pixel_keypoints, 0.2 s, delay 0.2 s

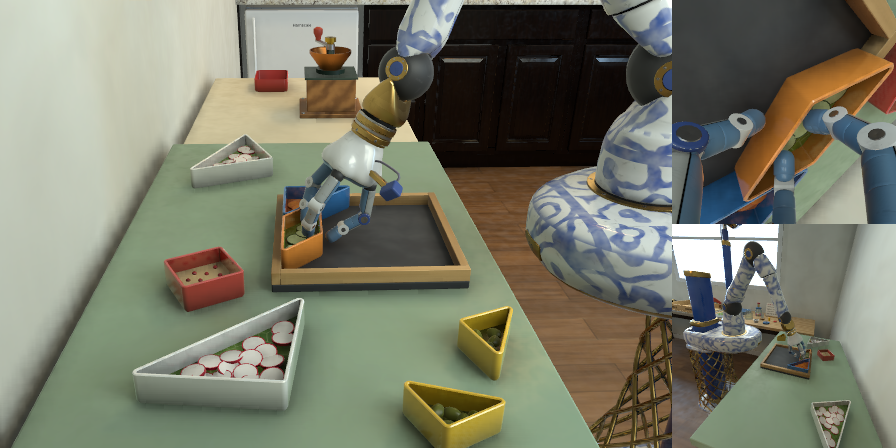R -27 2 962, -49 82 30, -87 -42 -26, 35, tips 0 -26 147, 22 13 146, -22 13 146. Base. Camera 459, 1 -90 -43

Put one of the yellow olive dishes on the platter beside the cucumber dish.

R521366484496484484466462486t500505499i496498500m504498500 B500500500
